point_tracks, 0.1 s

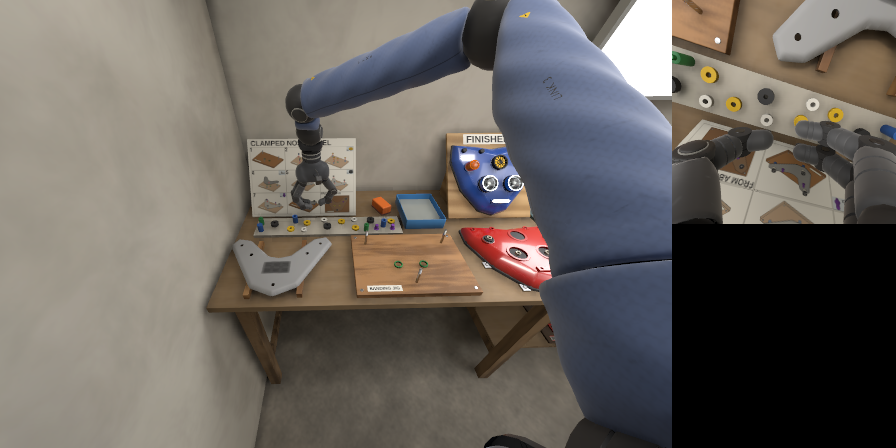R -76 -68 870, 0 77 64, -96 17 -20, 24, tips 0 -24 159, 15 22 160, -15 22 160. Base. Camera 599, 0 -77 -64
0: (311.8, 174.6, 0.794)
1: (319.9, 203.4, 0.874)
2: (308.1, 205.2, 0.865)
3: (0.000, -0.024, 0.159)
4: (0.015, 0.022, 0.160)
5: (-0.015, 0.022, 0.160)
base: (0.000, 0.000, 0.000)

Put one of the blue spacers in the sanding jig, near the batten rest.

0: (299.6, 178.3, 0.806)
1: (308.3, 206.1, 0.889)
2: (296.6, 208.1, 0.878)
